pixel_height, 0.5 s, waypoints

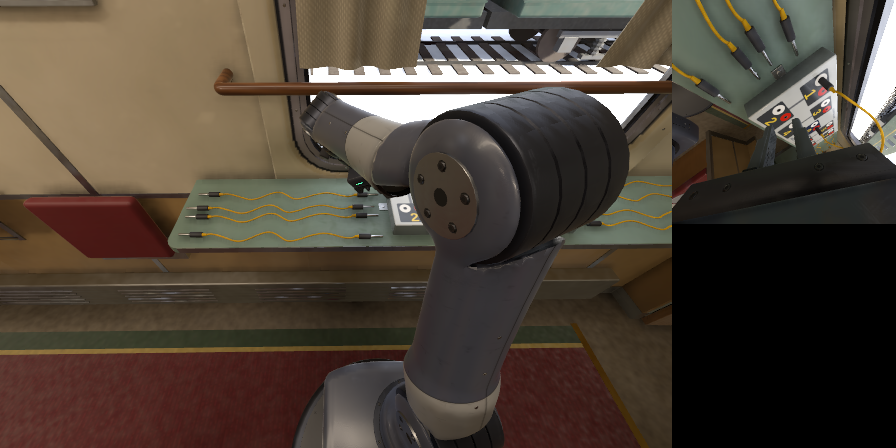R 120 410 458, 62 78 12, 17 -28 95, 26. Base. Head 0 50. Camera 521, 0 76 65, 100 0 0

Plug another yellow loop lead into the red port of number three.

R337184055468462461500
